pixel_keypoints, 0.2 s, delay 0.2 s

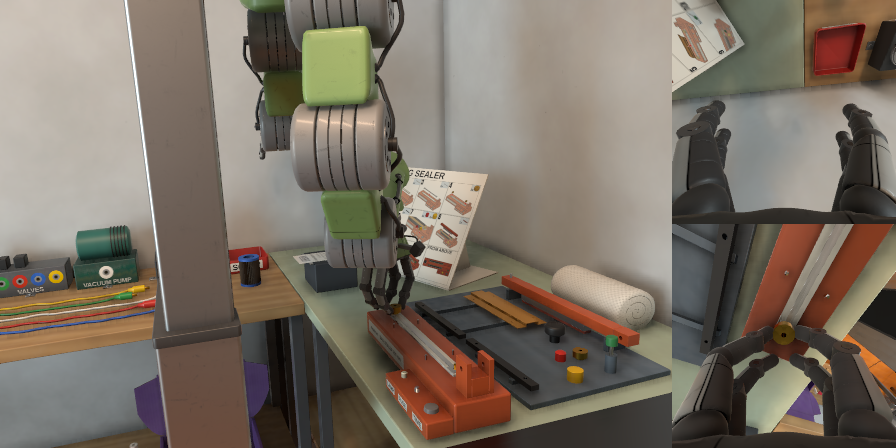R 103 155 1117, 5 97 22, -72 19 -66, 19, tips 18 -18 147, 18 18 148, -18 14 146, -18 -15 146. L -139 -211 1637, 3 89 46, -99 10 -13, 126, tips 18 74 147, 18 -74 147, -18 -74 147, -18 74 147. Base. Camera 472, -6 -97 -22

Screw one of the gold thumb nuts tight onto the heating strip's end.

R549528500555614494547618506t500535477i500452465m500458470r500542471 L448329500
